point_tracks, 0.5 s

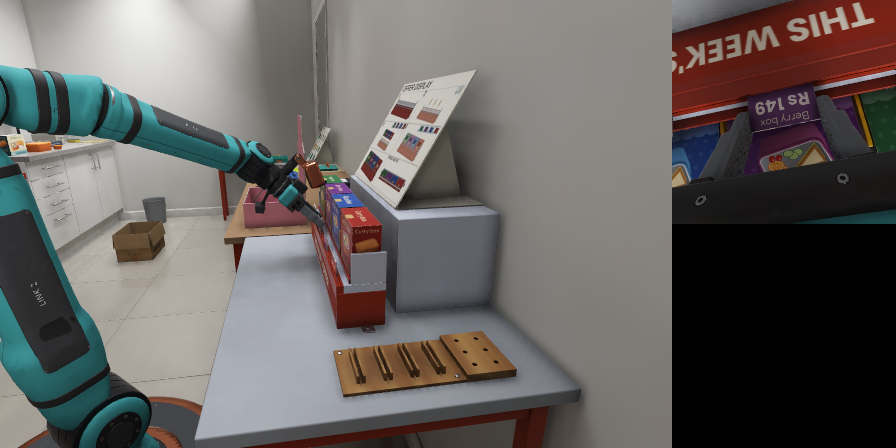R -48 -14 1006, 72 63 30, -14 -28 95, 59. Camera 399, -2 -96 -29
0: (283.0, 188.5, 0.970)
1: (318.5, 222.1, 0.969)
2: (315.6, 214.1, 1.044)

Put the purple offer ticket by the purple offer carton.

0: (283.1, 189.9, 0.971)
1: (318.8, 224.1, 0.963)
2: (315.4, 214.6, 1.051)
